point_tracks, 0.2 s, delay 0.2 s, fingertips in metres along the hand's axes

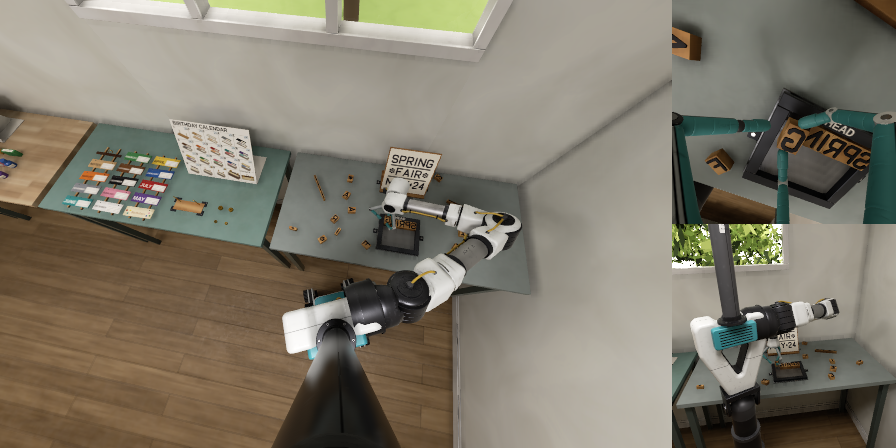R 254 -15 1176, 0 43 90, 97 22 -10, 43, tips 0 -27 171, 26 13 173, -26 13 173. Base. Camera 1123, 0 -36 -93
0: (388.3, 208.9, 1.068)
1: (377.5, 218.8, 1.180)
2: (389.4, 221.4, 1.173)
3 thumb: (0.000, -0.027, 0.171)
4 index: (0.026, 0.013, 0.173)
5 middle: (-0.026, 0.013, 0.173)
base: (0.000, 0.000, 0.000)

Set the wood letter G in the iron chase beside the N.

0: (388.0, 209.0, 1.072)
1: (378.7, 219.1, 1.183)
2: (387.9, 221.2, 1.178)
4 index: (0.021, 0.012, 0.171)
5 middle: (-0.021, 0.012, 0.171)
